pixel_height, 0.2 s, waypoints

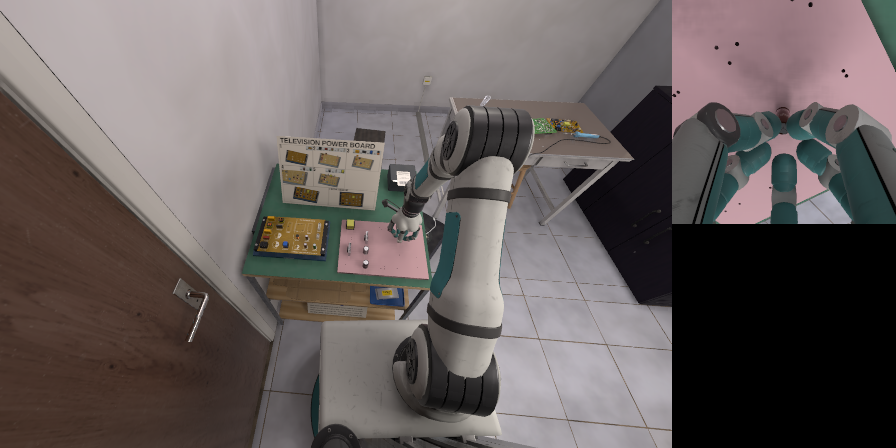R 254 835 538, 0 100 0, 100 0 -9, 18, tips 0 -17 147, 16 -5 147, 10 14 147, -10 14 147, -16 -5 146. Base. Camera 897, 0 82 58, 100 0 0

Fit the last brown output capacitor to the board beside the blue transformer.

R399235052500500500500i500500499m500500500r500500500l500500500 B500500500
